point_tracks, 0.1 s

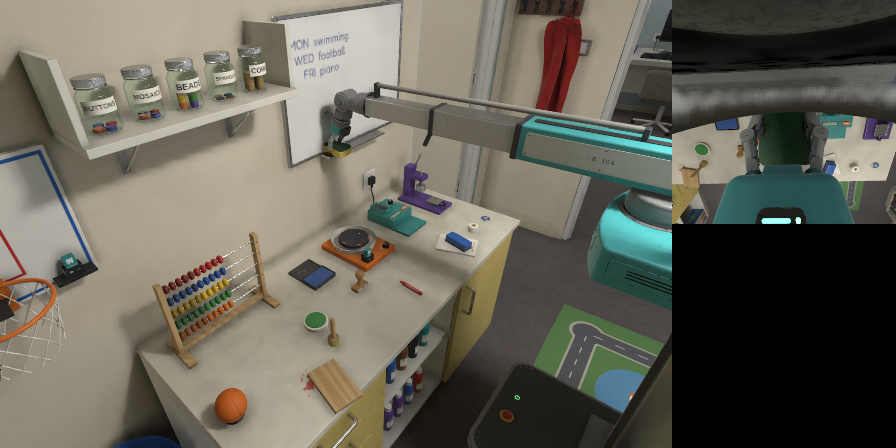R -6 -299 1522, -22 67 71, 67 -42 61, 40. Camera 955, -4 -84 -54
0: (340.6, 117.8, 1.438)
1: (328.1, 147.2, 1.504)
2: (338.6, 142.5, 1.541)

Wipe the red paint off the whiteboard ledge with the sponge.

0: (340.6, 119.0, 1.440)
1: (328.4, 148.2, 1.507)
2: (338.4, 143.7, 1.542)
